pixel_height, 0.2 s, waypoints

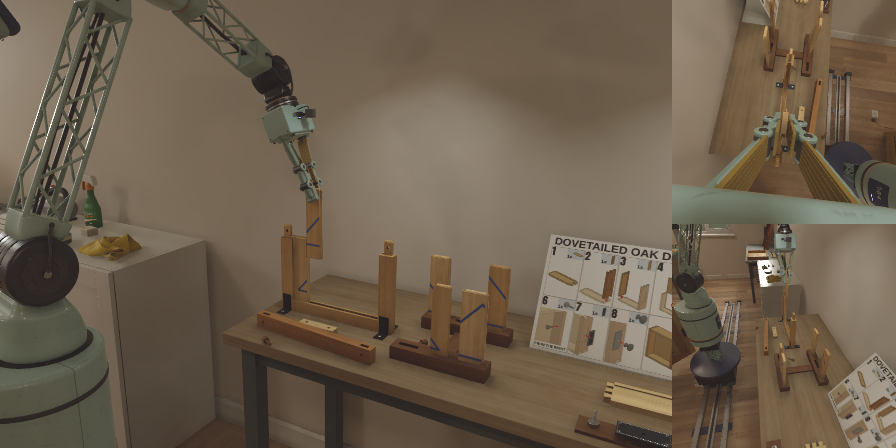R -61 314 1515, 34 92 -21, -52 0 -86, 11. Base. Camera 673, 0 26 97, 100 0 0

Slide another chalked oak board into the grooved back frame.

R312209311501500500489 B500500500
